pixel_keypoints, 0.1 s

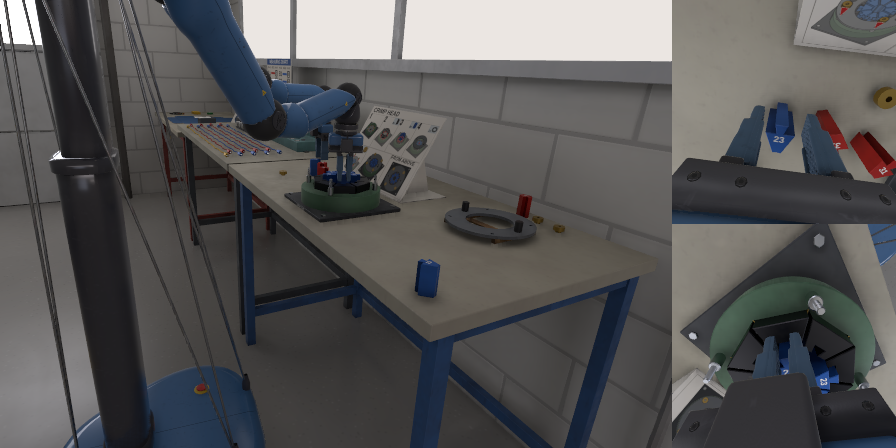R 23 -139 1258, -4 94 34, -100 -2 -8, 14. L -55 -265 1671, -4 94 34, 40 33 -86, 42. Base. Camera 402, 4 -94 -34

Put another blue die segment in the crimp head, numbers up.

R509371503515433503498432502 L485355503486402512483400494 B500500500
